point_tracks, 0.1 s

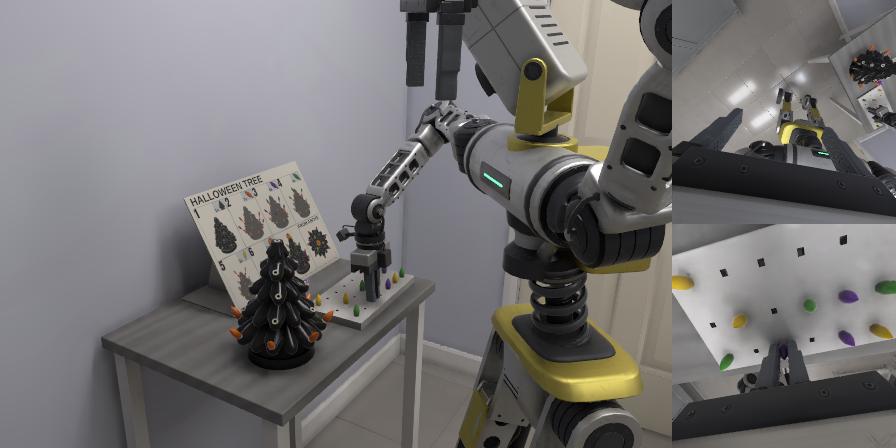R 86 165 1418, 7 95 29, 50 -29 81, 12. L 104 -158 677, 0 94 34, -14 -33 93, 110. Base. Camera 669, 0 -94 -34
0: (369.4, 245.2, 1.383)
1: (368.9, 296.4, 1.405)
2: (375.2, 291.1, 1.431)
10: (434.0, -36.3, 0.637)
11: (413.2, 74.7, 0.737)
12: (446.7, 88.1, 0.616)
base: (0.000, 0.000, 0.000)

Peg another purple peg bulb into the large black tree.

0: (369.1, 236.5, 1.375)
1: (369.7, 287.2, 1.402)
2: (373.7, 284.0, 1.419)
10: (434.2, -36.3, 0.636)
11: (413.4, 74.7, 0.737)
12: (446.9, 88.0, 0.616)
